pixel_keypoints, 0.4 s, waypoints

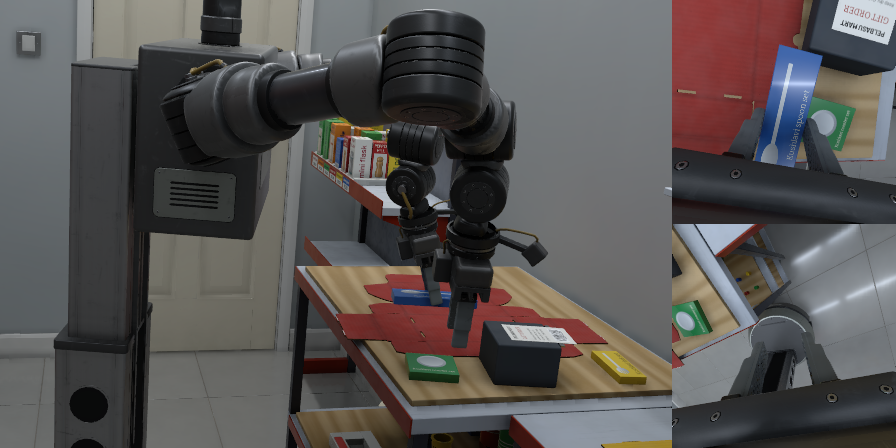R 167 145 1202, -8 92 39, 0 39 -92, 40. L 175 124 1576, 21 95 25, 6 24 -97, 44. Base. Camera 599, 8 -97 -23

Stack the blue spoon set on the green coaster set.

R632538500617639500622672500 L582573454597680454593661452 B500500500
